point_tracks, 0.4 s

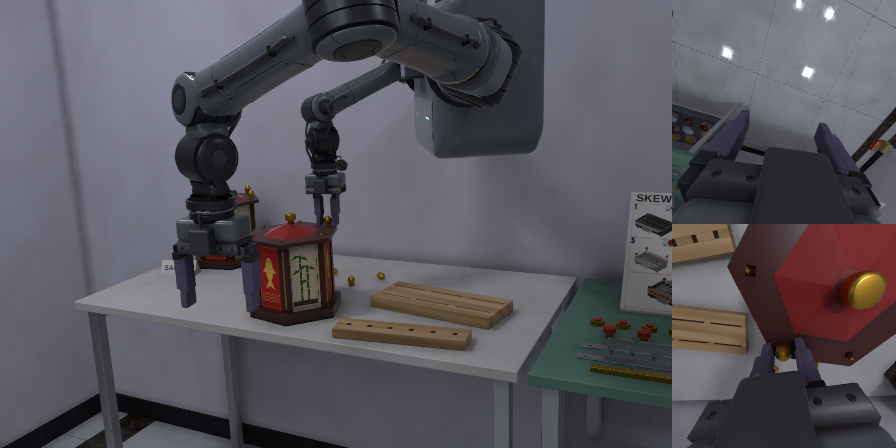R -21 -9 1835, 6 97 22, -94 -2 33, 32. L -169 110 1032, 5 97 23, -95 -2 32, 94. Base. Camera 628, -5 -97 -23
0: (324.1, 173.6, 1.809)
1: (336.2, 219.6, 1.827)
2: (317.5, 219.2, 1.844)
10: (211.6, 218.1, 1.005)
11: (184.9, 296.2, 1.050)
12: (255.0, 300.5, 1.014)
base: (0.000, 0.000, 0.000)

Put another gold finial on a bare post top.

0: (327.1, 163.7, 1.821)
1: (340.2, 208.4, 1.849)
2: (321.2, 208.4, 1.863)
10: (211.6, 218.2, 1.005)
11: (184.9, 296.3, 1.050)
12: (255.0, 300.6, 1.014)
